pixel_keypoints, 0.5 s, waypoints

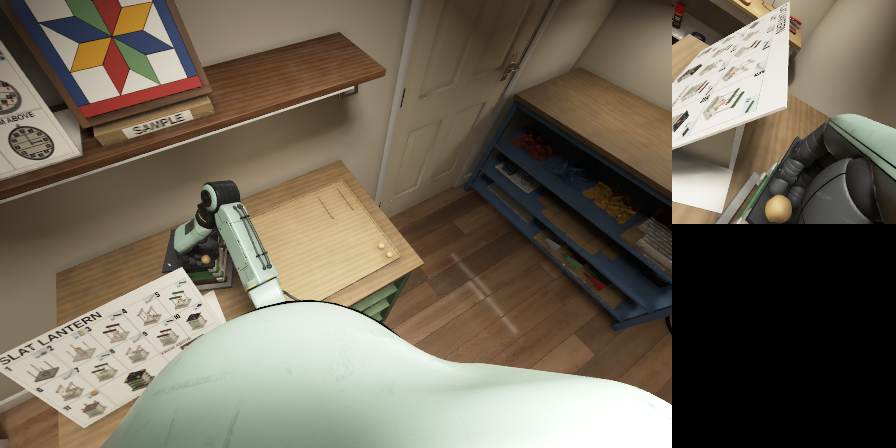R -387 99 831, 0 54 84, -97 20 -13, 24, tips 20 35 148, 31 78 150, 8 78 149, -13 49 78. Base. Camera 936, 0 -55 -83

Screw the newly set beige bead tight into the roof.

R352517500374543503364554495t500500500i500499500m500500500r500500501 B500500500
